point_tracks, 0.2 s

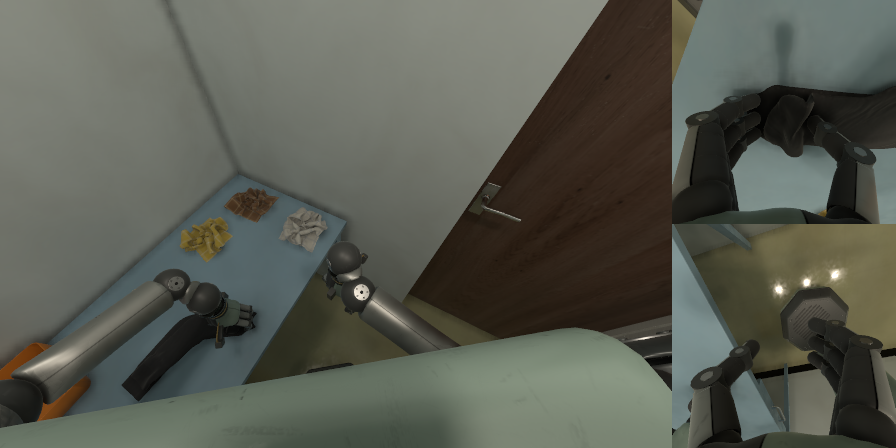R 18 211 726, 0 58 82, 79 50 -36, 57, tips 0 -38 145, 23 36 147, 0 36 147, -23 36 147. L -326 319 794, 0 58 81, -99 11 -7, 54, tips 0 37 145, 23 -35 147, 0 -35 146, -23 -35 147. Base. Head -9 54. Camera 1657, 0 -58 -81
0: (342.0, 278.1, 0.628)
1: (331.0, 286.3, 0.739)
2: (351.5, 302.0, 0.712)
3: (0.000, -0.038, 0.145)
4: (0.023, 0.036, 0.147)
5: (0.000, 0.036, 0.147)
6: (-0.023, 0.036, 0.147)
10: (220.3, 310.5, 0.697)
11: (223.0, 322.7, 0.792)
12: (246.2, 319.7, 0.797)
13: (0.000, 0.037, 0.145)
14: (0.023, -0.035, 0.147)
15: (0.000, -0.035, 0.146)
16: (-0.023, -0.035, 0.147)
base: (0.000, 0.000, 0.000)
head: (-0.152, 0.948)

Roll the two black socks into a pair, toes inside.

0: (341.9, 278.0, 0.628)
1: (330.9, 286.2, 0.740)
2: (351.6, 302.0, 0.712)
10: (220.6, 310.9, 0.698)
11: (223.1, 323.0, 0.793)
12: (246.5, 319.9, 0.799)
16: (-0.023, -0.036, 0.147)
